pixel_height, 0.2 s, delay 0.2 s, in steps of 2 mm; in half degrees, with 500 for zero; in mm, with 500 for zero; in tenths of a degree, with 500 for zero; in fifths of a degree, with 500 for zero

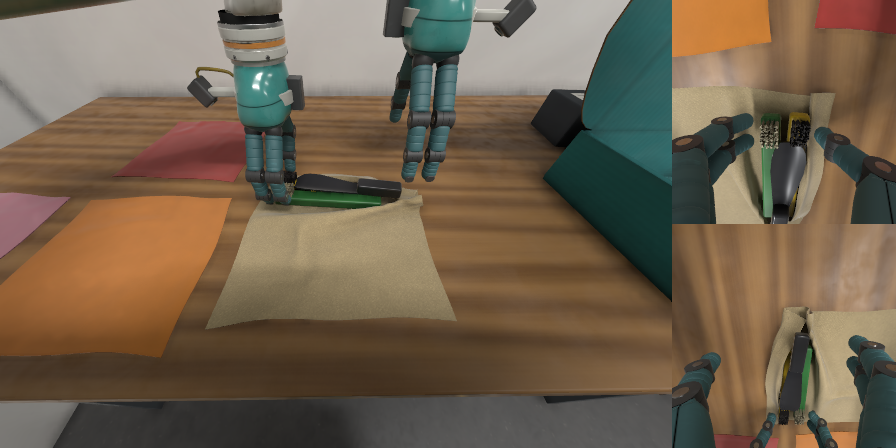R 92 141 282, 0 100 1, 1 1 -100, 126, tips 0 -74 145, 12 72 147, -12 72 147. L -78 204 275, 0 100 -1, 10 1 100, 60, tips 0 39 146, 12 -38 146, -12 -38 146. Base. Head 0 48. Camera 1036, 0 74 67, 100 0 0

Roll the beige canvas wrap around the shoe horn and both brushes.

R405135448500500500500t500500499i500500500m500500500 L283178416500500500490t500495500i500505500m500505500 B500500500
